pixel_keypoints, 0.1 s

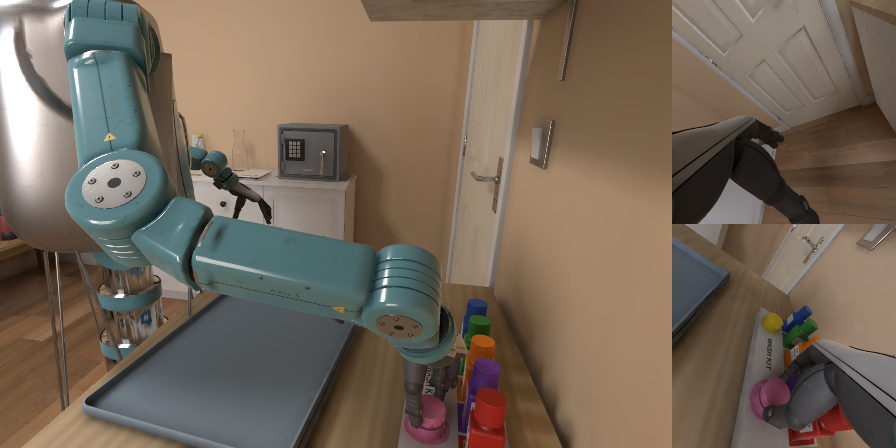R 118 226 498, -2 96 28, 69 -19 70, 25, tips 15 18 125, 16 71 125, 6 45 63. L -284 -6 1326, -2 96 28, -93 9 -37, 96, tips 15 12 123, 21 -106 124, 4 -106 125. Base. Camera 419, 2 -96 -28

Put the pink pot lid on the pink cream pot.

R601646503585780514598762493t501514498i501488497m500500500 L413443500 B500500500
